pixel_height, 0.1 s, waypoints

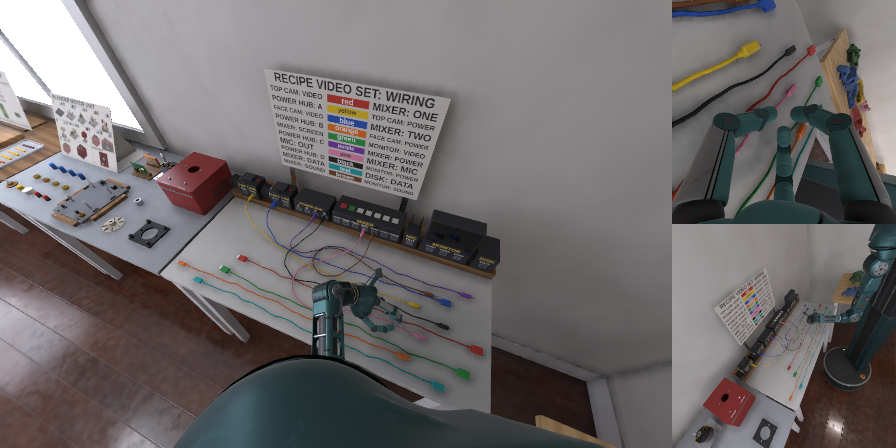R 169 752 261, 79 52 -33, -9 -43 -90, 20, tips 0 -18 153, 16 9 152, -16 9 153. Base. Head -18 50. Camera 794, 0 76 65, 100 0 0

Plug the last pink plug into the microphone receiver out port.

R398322040500499500499t500501500i500500500m500500500 B499500500 E501500
